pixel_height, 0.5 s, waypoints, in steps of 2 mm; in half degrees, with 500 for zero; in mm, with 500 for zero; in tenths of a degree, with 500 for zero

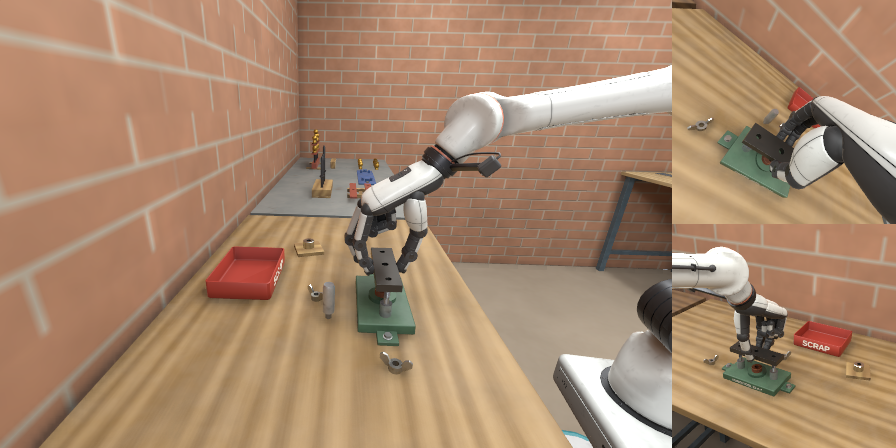R 99 278 548, 0 100 1, -100 0 3, 38, tips 22 38 176, 33 97 178, 9 98 177, -14 61 79, -31 59 72. Base. Camera 1223, 1 35 94, 100 -2 0

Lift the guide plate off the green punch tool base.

R377246480500500501485t502521494i499489497m500490497r500500500l501499501 B500500500
